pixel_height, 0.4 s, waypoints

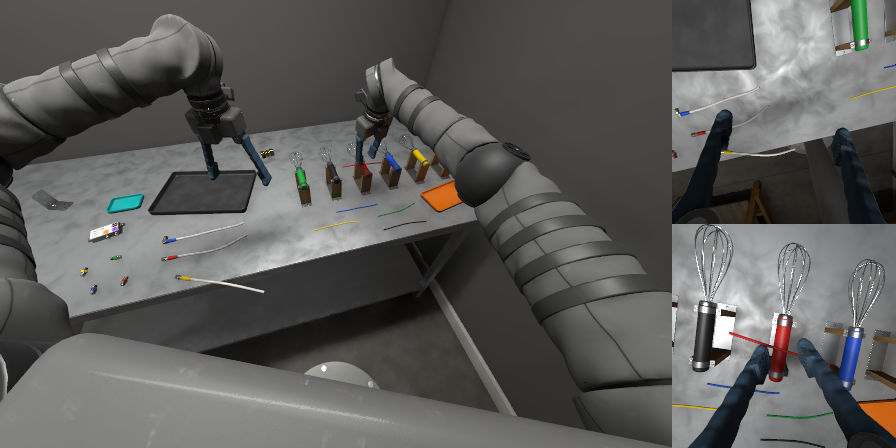R 100 443 646, -4 96 26, 82 -11 56, 35. L -239 362 443, 0 100 0, 99 0 -16, 124. Camera 571, 0 78 63, 100 0 0

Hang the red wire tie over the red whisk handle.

R364155129499538514500 L239175209
